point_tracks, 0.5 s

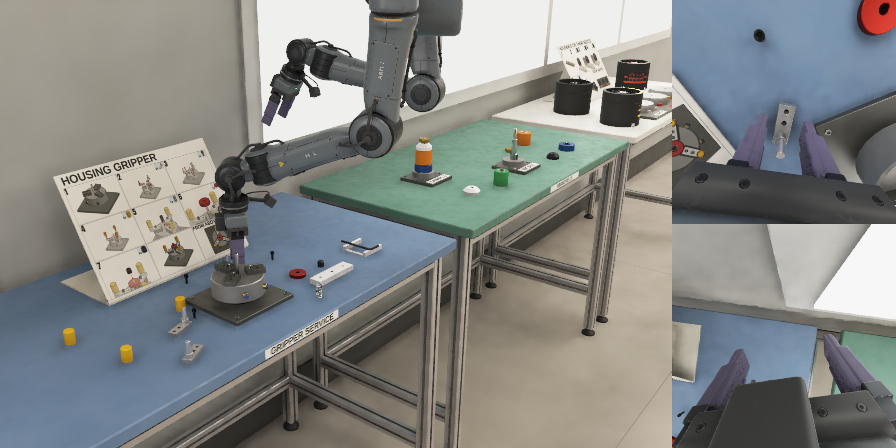R -176 -312 2099, -40 79 48, 37 -34 87, 94. L -234 81 1726, 1 93 36, 24 34 -91, 40. Base. Camera 727, -1 -93 -36
0: (289.4, 78.8, 2.042)
1: (265.4, 119.5, 2.050)
2: (282.7, 111.2, 2.148)
10: (233.5, 209.6, 1.683)
11: (238.1, 262.0, 1.699)
12: (235.2, 252.2, 1.754)
base: (0.000, 0.000, 0.000)

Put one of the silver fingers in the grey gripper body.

0: (289.4, 78.8, 2.042)
1: (265.4, 119.6, 2.050)
2: (282.8, 111.2, 2.148)
10: (233.9, 214.9, 1.688)
11: (238.4, 267.1, 1.704)
12: (235.6, 257.1, 1.759)
